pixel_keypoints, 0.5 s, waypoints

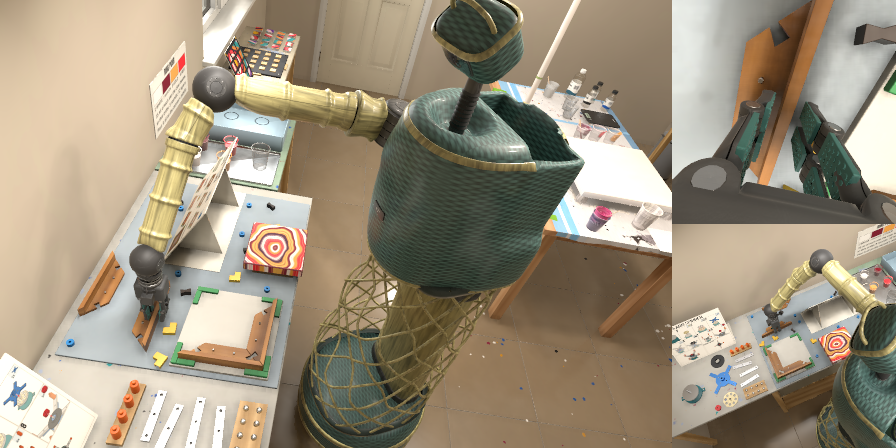R -536 259 1394, -16 71 68, 99 14 9, 31. Base. Camera 2067, 16 -71 -68

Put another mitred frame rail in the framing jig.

R316591500317627501324628499 B500500500
